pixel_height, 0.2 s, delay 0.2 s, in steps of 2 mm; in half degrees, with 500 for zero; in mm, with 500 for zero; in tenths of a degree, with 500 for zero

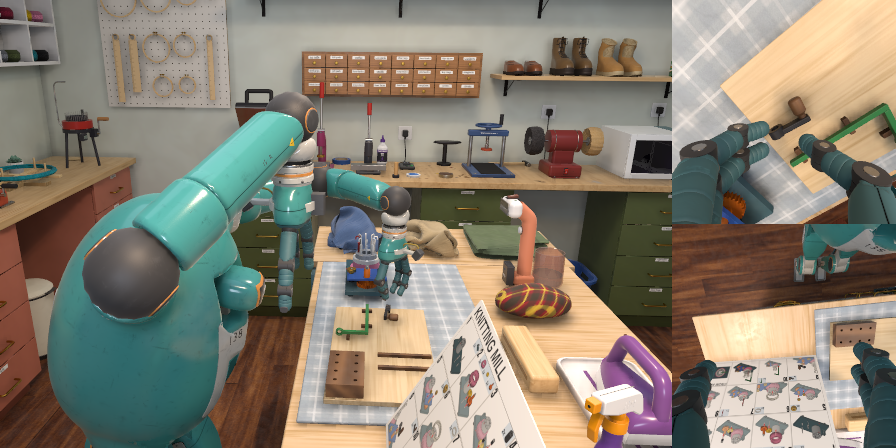R -59 322 741, 0 100 0, 9 0 100, 126, tips 0 -75 146, 12 74 147, -12 74 147. L 144 572 1244, 0 100 0, -68 0 -73, 28, tips 0 23 145, 12 -22 147, -12 -22 147. Base. Camera 1540, 0 30 95, 100 -1 0

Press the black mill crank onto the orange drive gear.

R293278609 L396300477499477499501t500500500i500500500m500499500
